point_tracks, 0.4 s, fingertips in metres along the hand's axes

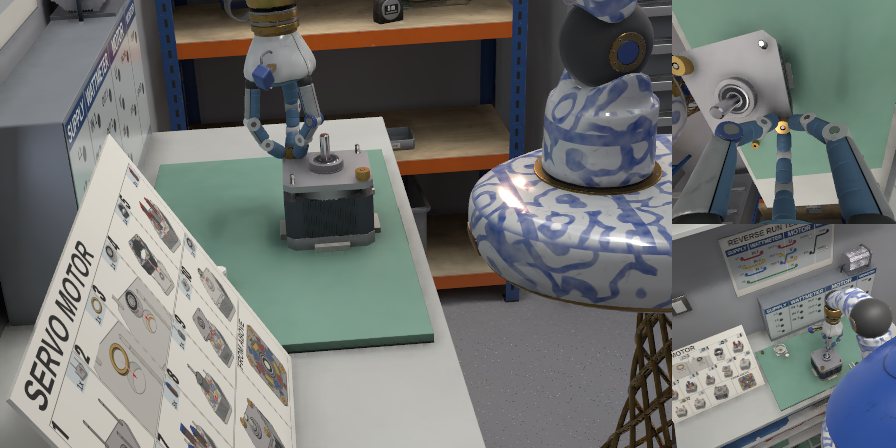R -60 -101 1306, 10 92 39, -77 -18 61, 12, tips 0 -16 147, 12 6 146, -11 7 147. Base. Camera 583, -5 -90 -43
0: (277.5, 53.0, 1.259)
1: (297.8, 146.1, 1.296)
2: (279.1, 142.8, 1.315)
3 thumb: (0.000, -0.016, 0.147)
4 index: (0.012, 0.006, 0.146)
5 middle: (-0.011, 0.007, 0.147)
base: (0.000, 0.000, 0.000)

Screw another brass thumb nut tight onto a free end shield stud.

0: (280.8, 52.1, 1.260)
1: (289.1, 146.3, 1.297)
2: (290.8, 141.2, 1.316)
3 thumb: (0.000, -0.003, 0.141)
4 index: (-0.001, 0.002, 0.139)
5 middle: (-0.001, -0.004, 0.139)
